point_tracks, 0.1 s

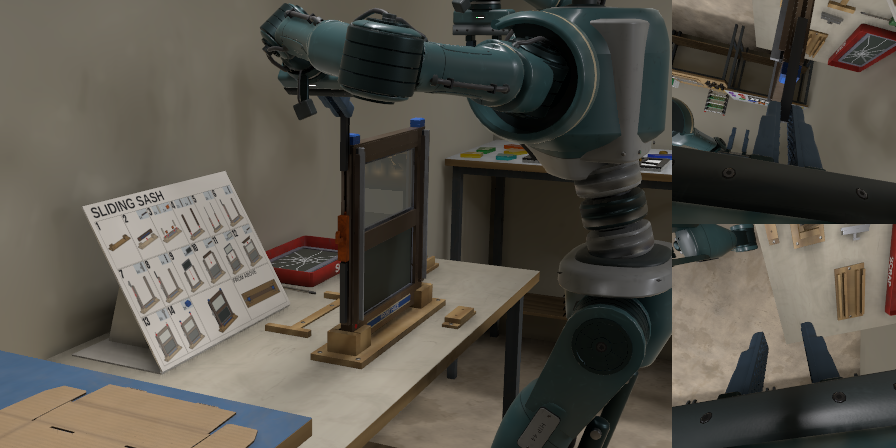R 286 -294 1793, 1 97 23, -89 -9 44, 34. L 10 -184 1466, 37 42 83, -89 -10 45, 9. Base. Camera 558, 0 -98 -21
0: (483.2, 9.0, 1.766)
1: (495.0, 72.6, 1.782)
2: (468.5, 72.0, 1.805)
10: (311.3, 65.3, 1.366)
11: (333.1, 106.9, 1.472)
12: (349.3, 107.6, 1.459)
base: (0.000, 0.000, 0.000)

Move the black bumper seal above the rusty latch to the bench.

0: (483.3, 8.7, 1.766)
1: (495.0, 72.3, 1.782)
2: (468.5, 71.7, 1.805)
10: (309.7, 40.5, 1.356)
11: (332.4, 84.1, 1.462)
12: (347.6, 84.6, 1.450)
